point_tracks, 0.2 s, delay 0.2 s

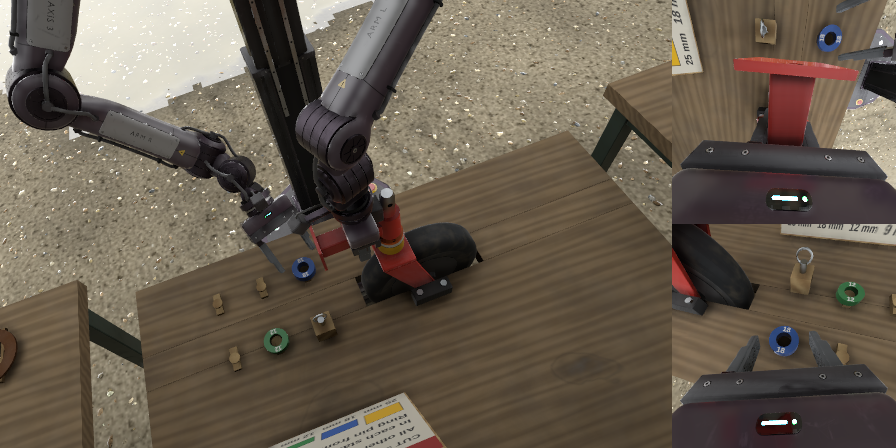R -87 67 963, 54 81 22, -77 59 -24, 70. L 44 38 804, 16 52 84, -32 -78 54, 30. Base. Camera 1614, -13 -52 -84
0: (261.0, 208.4, 0.937)
1: (310.6, 241.9, 0.974)
2: (276.8, 267.5, 0.952)
10: (351.1, 207.4, 0.704)
11: (354.7, 233.6, 0.818)
12: (364.7, 256.2, 0.791)
base: (0.000, 0.000, 0.000)

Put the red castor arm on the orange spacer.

10: (351.4, 208.8, 0.706)
11: (355.7, 235.7, 0.819)
12: (364.5, 256.0, 0.795)
